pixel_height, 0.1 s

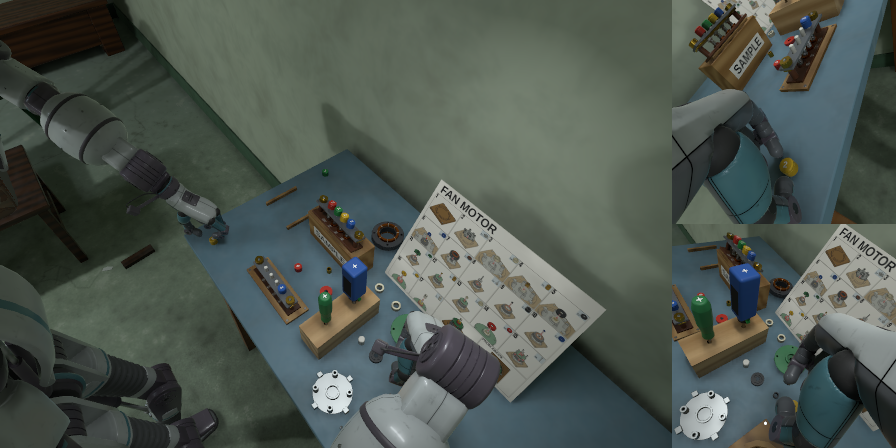R 101 798 298, -29 95 -10, 31 20 93, 8, tips 24 38 133, 26 78 136, 9 54 92. L -377 973 728, 0 100 1, -99 0 14, 15, tips 24 -33 133, 26 -83 135, 8 -54 93. Base. Camera 999, -1 79 62, 100 2 0

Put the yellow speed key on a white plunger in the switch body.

R397360201t500499500i500500500m500500499 L209235023500500500499i500500500m500500500 B500500500
